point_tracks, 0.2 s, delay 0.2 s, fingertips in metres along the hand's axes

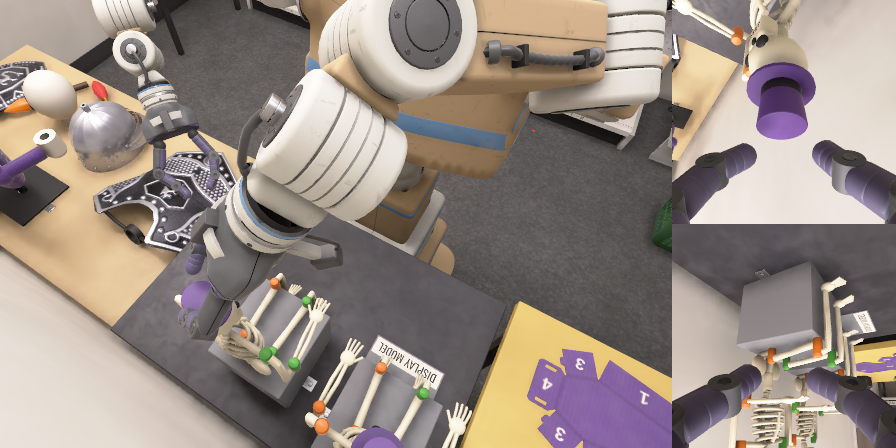R -251 -67 716, 34 92 20, 90 -38 22, 28, tips 0 -22 146, 0 22 146. L -140 63 389, -58 45 67, 8 86 -51, 35, tips 0 26 146, 0 -25 147. Base. Camera 832, 0 -51 -86
0: (167.9, 121.4, 0.692)
1: (183.2, 190.7, 0.711)
2: (209.1, 181.1, 0.722)
3 thumb: (0.000, -0.022, 0.146)
4 index: (0.000, 0.022, 0.146)
10: (244.6, 233.9, 0.308)
11: (188.8, 314.5, 0.375)
12: (194.7, 261.9, 0.403)
13 thumb: (0.000, 0.026, 0.146)
14 index: (0.000, -0.025, 0.147)
base: (0.000, 0.000, 0.000)

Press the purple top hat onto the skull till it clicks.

0: (167.9, 121.4, 0.692)
1: (183.2, 190.7, 0.711)
2: (209.2, 181.0, 0.721)
3 thumb: (0.000, -0.023, 0.146)
10: (245.6, 235.1, 0.311)
11: (190.8, 308.0, 0.381)
12: (195.2, 268.5, 0.402)
13 thumb: (0.000, 0.020, 0.146)
14 index: (0.000, -0.017, 0.147)
